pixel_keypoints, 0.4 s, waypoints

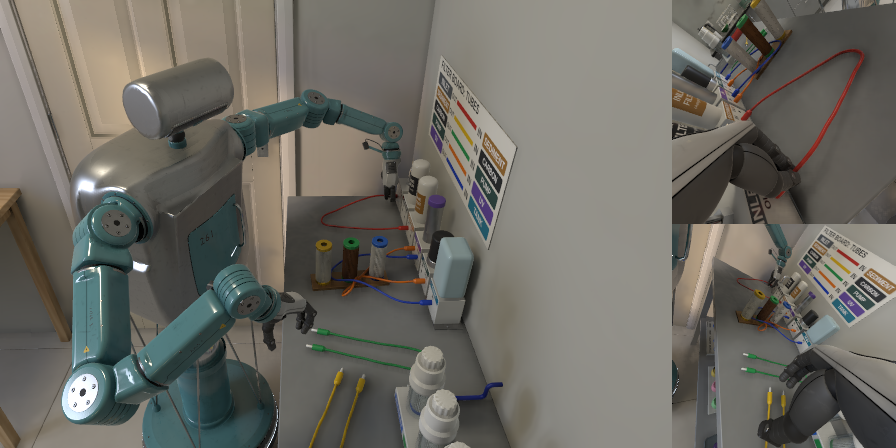R -98 223 961, -3 82 58, 72 -38 58, 58, tips 15 10 124, 21 83 125, 4 83 125. L 182 -99 1667, 6 64 77, -4 -77 64, 0, tips 20 -39 124, 21 -51 126, 4 -56 125. Base. Camera 928, 3 -81 -58

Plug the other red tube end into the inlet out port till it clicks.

R450598501435680499467648502t500500500i500500500m500500500 L555419499554453499555459499t499470485i498522489m501511495 B500500500
